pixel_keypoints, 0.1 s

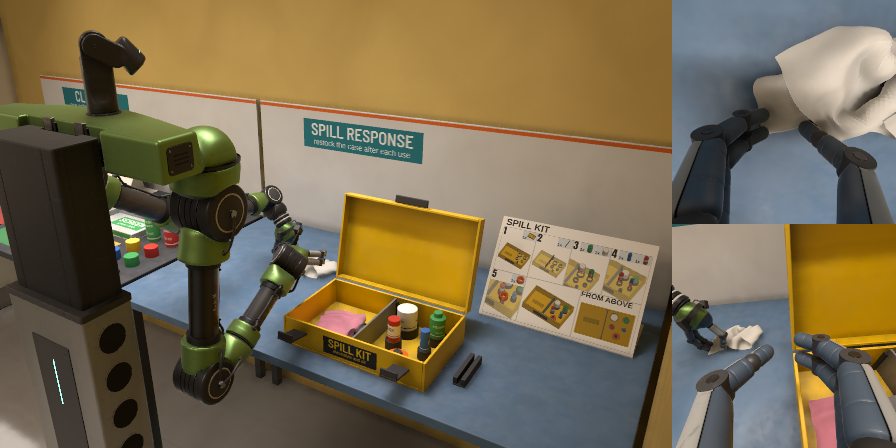R -63 87 1707, 51 2 86, 84 19 -50, 22, tips 0 -20 145, 12 19 146, -12 19 146. L -163 136 2045, 2 92 40, 82 21 -53, 32, tips 0 25 146, 12 -24 146, -12 -24 147. Base. Camera 1736, -1 -93 -38

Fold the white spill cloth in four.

R454545500473542499482546501t500500500i500500500m500500500 L450513501459564500445557503t500500499i500500500m500500500 B500500500
